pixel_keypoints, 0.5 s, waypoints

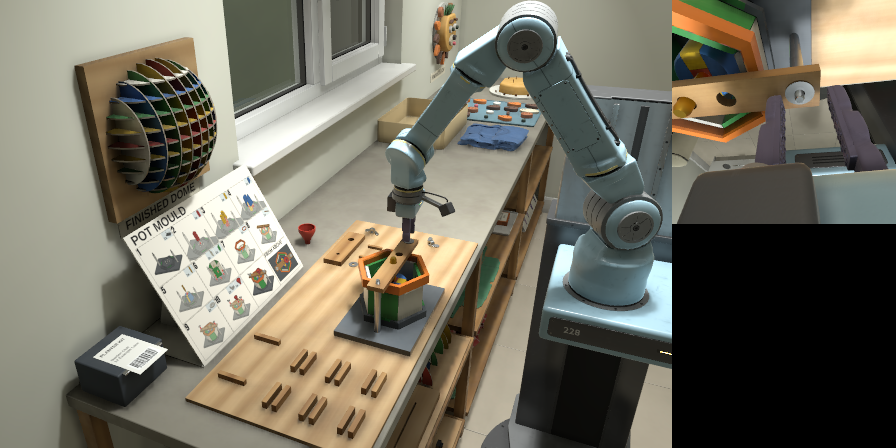R 158 25 1308, 2 90 44, 35 -42 84, 32. Base. Camera 784, -2 -89 -45

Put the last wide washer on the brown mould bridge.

R545440545543519544545503544 B500500500
